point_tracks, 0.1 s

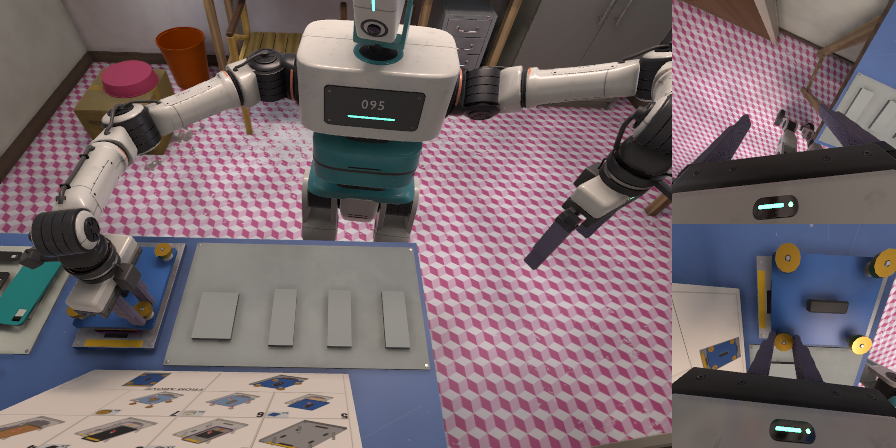R -377 166 704, -3 60 80, 11 -79 60, 31. L 400 37 645, -3 60 80, -87 38 -31, 128. Base. Camera 743, 3 -60 -80
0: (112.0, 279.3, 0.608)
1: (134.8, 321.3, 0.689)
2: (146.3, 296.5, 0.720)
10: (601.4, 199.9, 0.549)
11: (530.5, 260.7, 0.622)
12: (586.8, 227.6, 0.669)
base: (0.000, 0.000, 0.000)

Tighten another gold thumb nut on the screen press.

0: (112.2, 279.9, 0.607)
1: (134.1, 319.0, 0.691)
2: (147.3, 299.8, 0.715)
10: (601.6, 200.2, 0.549)
11: (530.7, 260.9, 0.622)
12: (586.9, 227.8, 0.669)
